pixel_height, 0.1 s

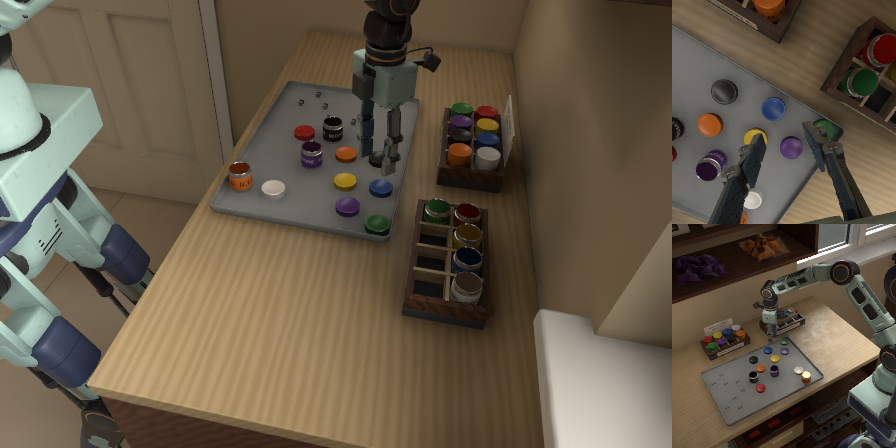R 89 530 743, 1 100 -1, 54 -2 -84, 56. Base. Camera 637, 2 69 73, 100 -3 0

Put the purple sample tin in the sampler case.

R352145099501500501500 B500500500
